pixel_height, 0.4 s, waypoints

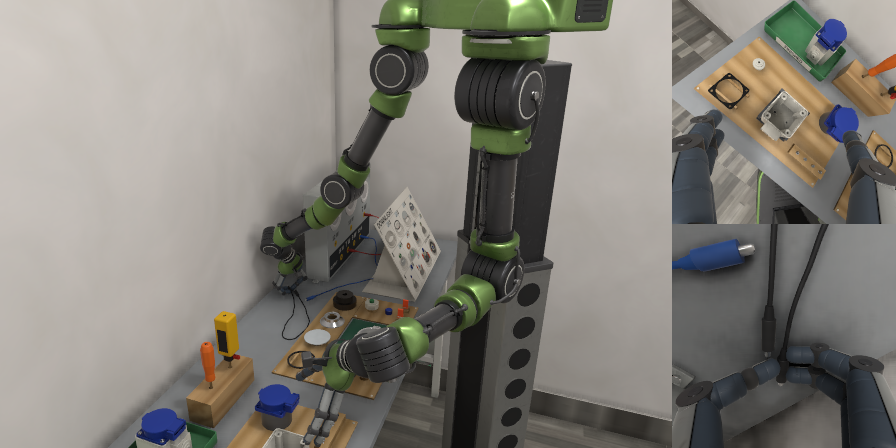R -179 922 1625, -8 99 9, -84 -2 -54, 5, tips 0 -12 127, 12 10 129, -12 8 130. L -66 710 809, -54 84 5, -21 -19 96, 126, tips 0 75 145, 12 -74 147, -12 -74 147. Base. Camera 921, -1 38 93, 100 2 0

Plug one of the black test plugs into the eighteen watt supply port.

R288287015500500500495t500508496i500494497m500494497 L307404211 B500500500
